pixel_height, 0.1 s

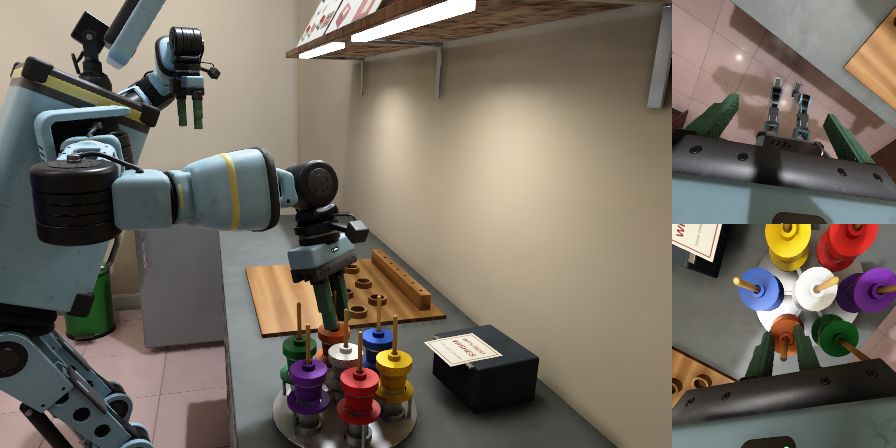R 6 339 722, 22 96 -14, -54 0 -84, 26. L -391 92 1392, 0 100 0, 57 0 -82, 110. Base. Camera 456, 0 26 97, 100 -1 0

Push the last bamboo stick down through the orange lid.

R336302139501500500503 L189122364 B500500500
